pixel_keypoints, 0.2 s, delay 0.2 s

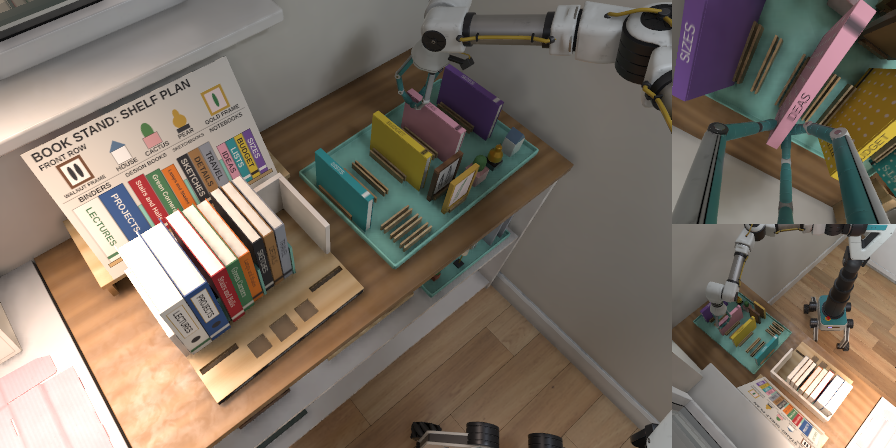R 192 -305 1226, -10 41 91, -76 56 -33, 9, tips 0 -18 198, 4 7 196, -5 7 196. Base. Camera 1007, 0 -52 -85

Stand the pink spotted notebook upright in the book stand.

R588262494584305498569320491t500536484i485469487m515471487 B500500500
